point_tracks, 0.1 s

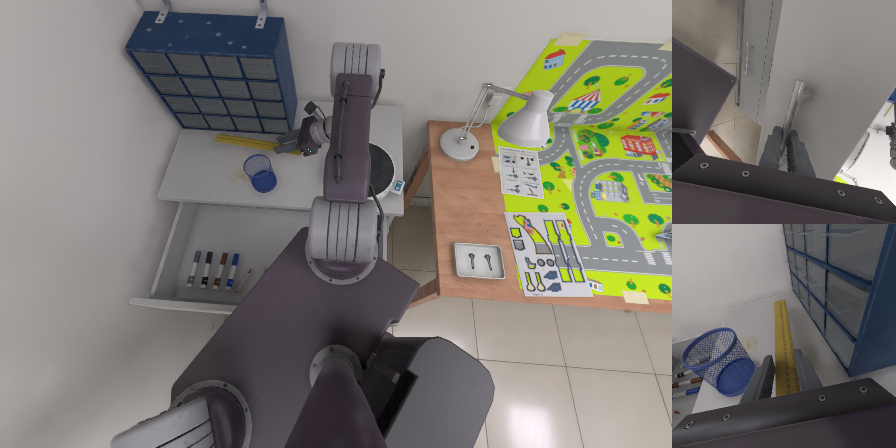R -181 -256 881, -86 8 51, 14 -91 38, 31. L -212 321 830, 34 -50 80, 4 -84 -54, 12. Camera 937, 0 -38 -92
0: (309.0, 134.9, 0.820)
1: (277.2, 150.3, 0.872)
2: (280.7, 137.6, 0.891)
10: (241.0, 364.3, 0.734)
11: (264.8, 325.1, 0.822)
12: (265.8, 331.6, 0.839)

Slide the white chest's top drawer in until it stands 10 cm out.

0: (309.0, 135.0, 0.819)
1: (278.2, 146.6, 0.876)
2: (279.6, 141.5, 0.884)
10: (241.6, 361.5, 0.737)
11: (265.5, 323.9, 0.827)
12: (266.1, 328.1, 0.838)
